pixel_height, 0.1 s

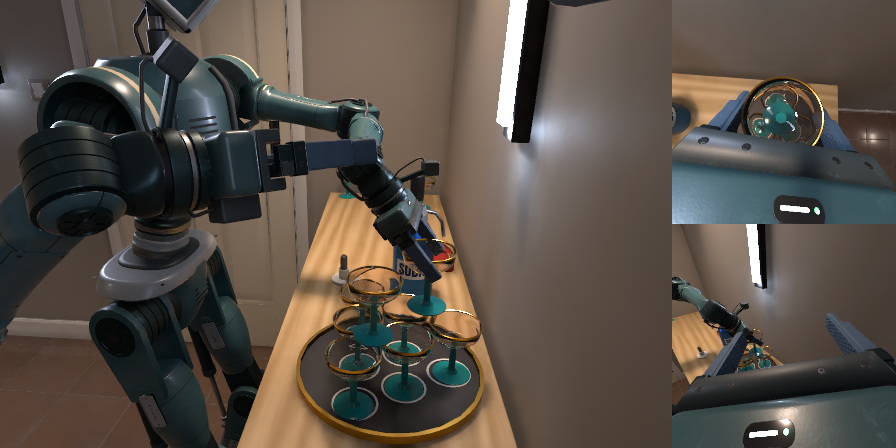R -13 108 436, 81 7 58, 57 -28 -77, 110. L 163 354 714, 60 78 -15, -25 1 -97, 89. Base. Camera 588, 0 37 93, 100 1 0

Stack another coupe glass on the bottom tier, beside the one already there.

R322157480 L431267220500500500495 B500500500
